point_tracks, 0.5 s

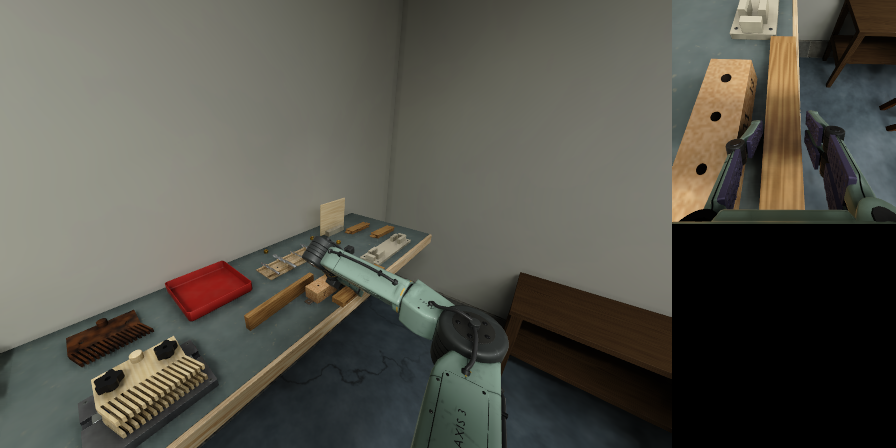R 58 205 788, 41 53 74, 77 24 -60, 54. Base. Camera 1371, 0 -93 -37
0: (337.9, 270.5, 0.699)
1: (343.6, 279.9, 0.810)
2: (361.5, 288.5, 0.766)
base: (0.000, 0.000, 0.000)

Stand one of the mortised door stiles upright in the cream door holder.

0: (337.8, 270.4, 0.699)
1: (348.3, 282.1, 0.797)
2: (356.2, 285.9, 0.778)
